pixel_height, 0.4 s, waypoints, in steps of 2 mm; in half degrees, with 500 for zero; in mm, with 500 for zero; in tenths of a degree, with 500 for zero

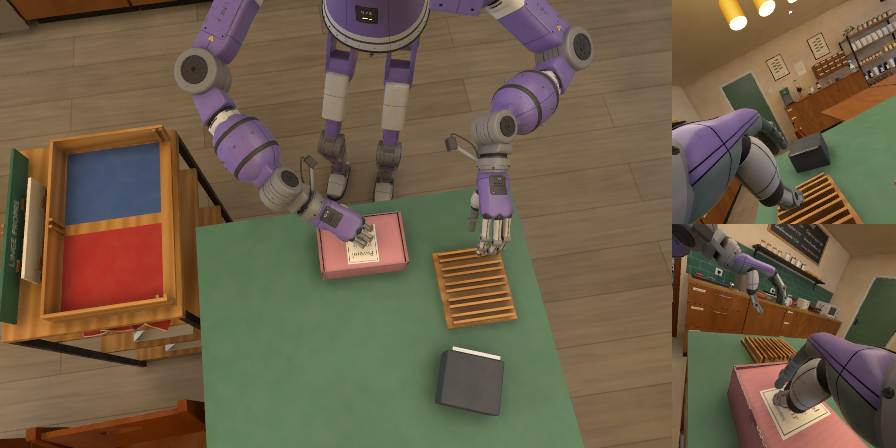R 37 1073 373, 45 89 4, 74 -34 -58, 4, tips 15 37 125, 21 56 126, 4 56 125, -12 57 121. L 268 993 324, -11 83 -54, -10 53 84, 59, tips 15 -10 125, 21 -84 126, 4 -84 125, -13 -85 121. Base. Camera 2005, -2 94 34, 100 2 0

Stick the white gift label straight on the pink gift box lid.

R362229462500500500499t501501500r500500500 L476237505500500500501t500500500i500500500m500500500r500500500 B500500500
